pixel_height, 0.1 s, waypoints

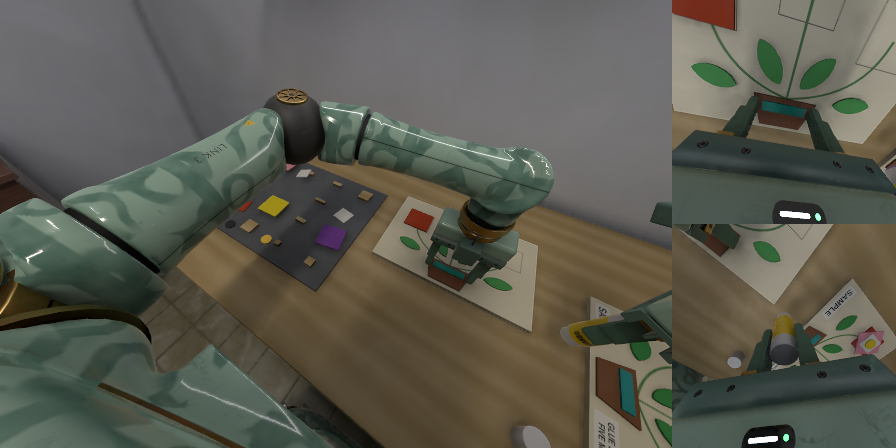R 345 303 89, 2 99 14, 95 -7 32, 29. L 223 389 229, 1 100 0, 84 -1 -54, 68. Base. Head 32 49. Camera 413, 0 75 66, 100 0 0

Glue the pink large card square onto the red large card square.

R609328111500500500490 L451263035500499500501 B500500500 E498500
